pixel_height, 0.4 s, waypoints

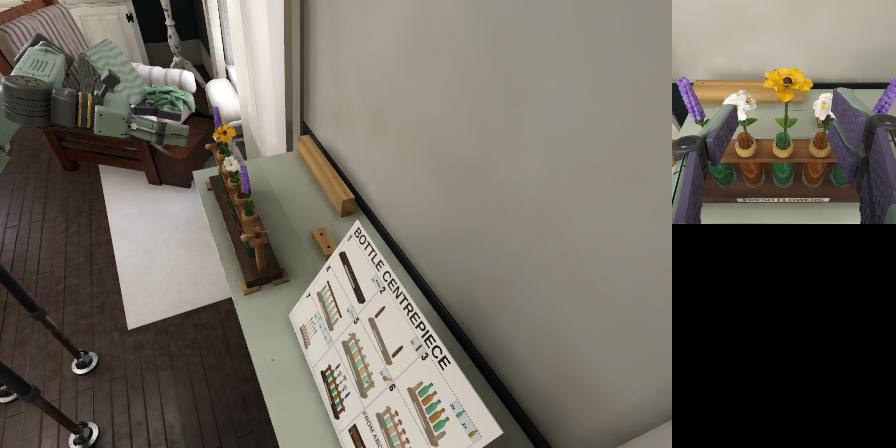R -313 435 721, 85 36 39, 42 0 -91, 70. Base. Camera 781, 4 70 71, 100 -6 0

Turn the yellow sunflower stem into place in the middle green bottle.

done
